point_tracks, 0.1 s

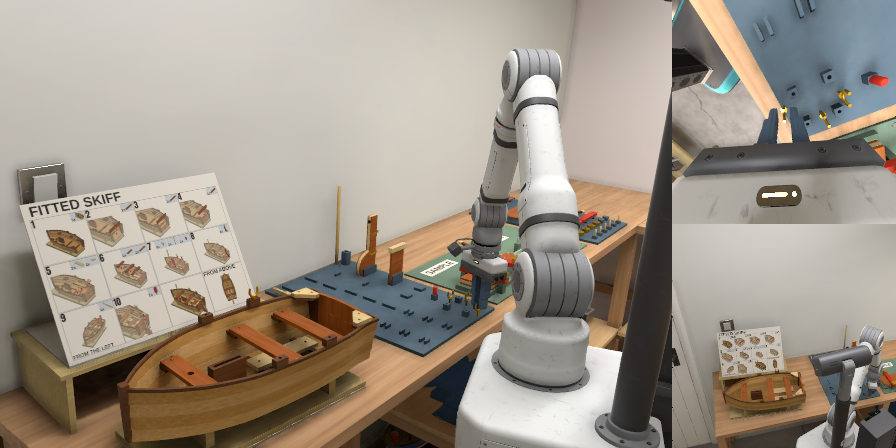R 344 187 1590, -4 95 30, -48 -28 83, 17. Camera 698, 4 -95 -30
0: (483.7, 254.1, 1.554)
1: (483.5, 303.9, 1.575)
2: (473.4, 298.1, 1.605)

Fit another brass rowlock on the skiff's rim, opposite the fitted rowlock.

0: (483.6, 256.7, 1.555)
1: (483.3, 306.5, 1.576)
2: (473.2, 300.6, 1.606)
